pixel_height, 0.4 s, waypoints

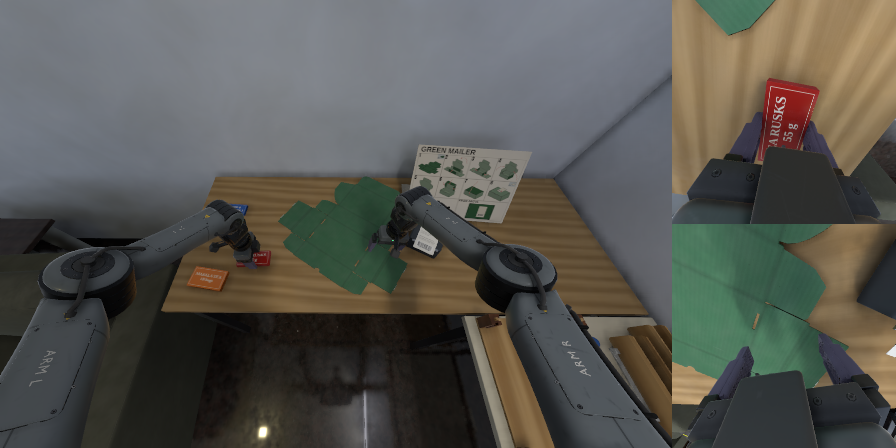R 181 767 383, -14 99 0, 99 14 0, 94. L -311 784 349, 0 100 1, 4 1 -100, 57. Base. Head 0 57. Camera 827, 0 84 54, 100 0 0

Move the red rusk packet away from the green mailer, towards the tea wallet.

R383247061 L237252040500500500498 E501500
